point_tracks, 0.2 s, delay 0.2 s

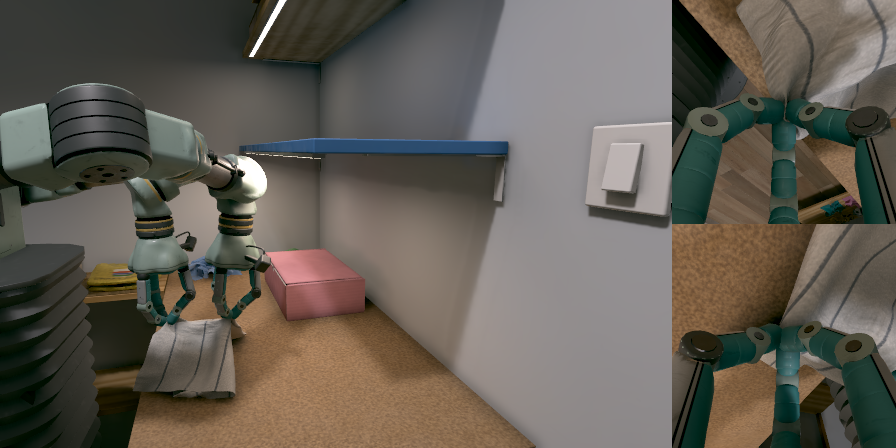R -195 161 764, -11 98 15, -96 -7 -28, 0, tips 0 -8 143, 4 1 142, -5 6 143. L -300 166 735, 3 98 18, 98 -7 21, 0, tips 0 10 144, 8 -3 144, -5 -3 143. Base. Camera 385, 1 -99 -17
0: (232.9, 247.5, 0.746)
1: (233.6, 311.7, 0.766)
2: (222.3, 311.6, 0.761)
3: (0.000, -0.008, 0.143)
4: (0.004, 0.001, 0.142)
5: (-0.005, 0.006, 0.143)
10: (156.7, 251.2, 0.714)
11: (170.0, 317.0, 0.737)
12: (157.7, 318.4, 0.733)
13: (0.000, 0.010, 0.144)
14: (0.008, -0.003, 0.144)
15: (-0.005, -0.003, 0.143)
base: (0.000, 0.000, 0.000)

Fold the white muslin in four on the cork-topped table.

0: (228.9, 231.5, 0.720)
1: (233.1, 298.3, 0.743)
2: (215.2, 297.0, 0.739)
3: (0.000, 0.007, 0.133)
4: (-0.015, -0.008, 0.127)
5: (0.014, -0.008, 0.127)
10: (157.8, 230.9, 0.722)
11: (172.8, 297.4, 0.742)
12: (155.2, 297.5, 0.743)
13: (0.000, -0.008, 0.133)
14: (-0.015, 0.009, 0.127)
15: (0.015, 0.008, 0.126)
